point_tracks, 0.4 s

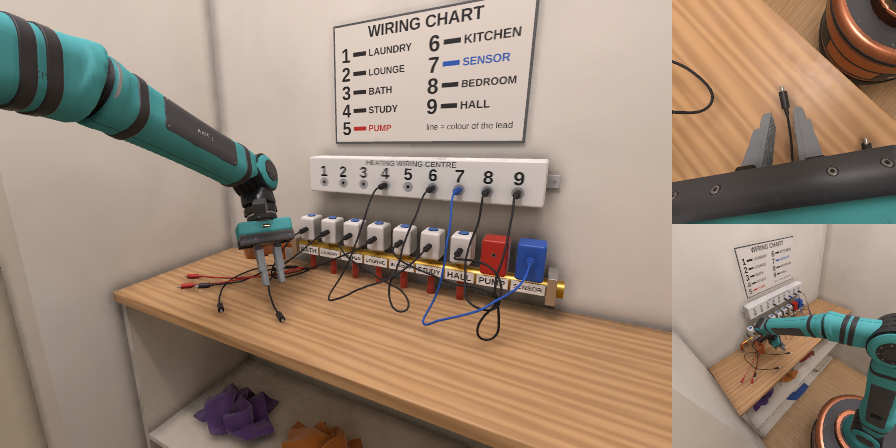R -127 111 744, 22 96 -19, -90 13 -41, 22. Camera 366, -2 -97 -25
0: (261.8, 221.4, 0.767)
1: (282.3, 275.8, 0.752)
2: (262.4, 279.6, 0.735)

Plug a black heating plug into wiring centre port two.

0: (262.8, 223.6, 0.770)
1: (282.9, 277.9, 0.755)
2: (263.0, 281.7, 0.738)
